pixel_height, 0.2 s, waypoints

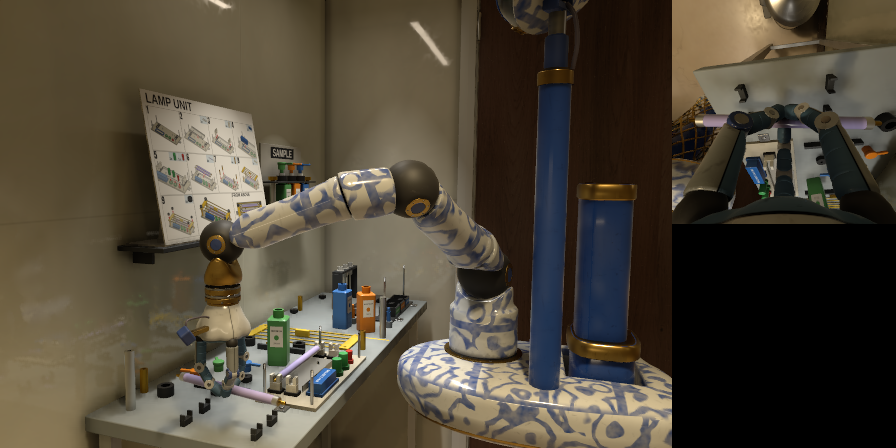R -190 356 879, 0 100 0, -54 0 84, 8, tips 0 -6 146, 6 4 146, -20 12 146. Base. Camera 430, 0 8 100, 100 0 0

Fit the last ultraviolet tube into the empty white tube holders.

R243369089500533501492t500511494i488493492m513492494 B500500500
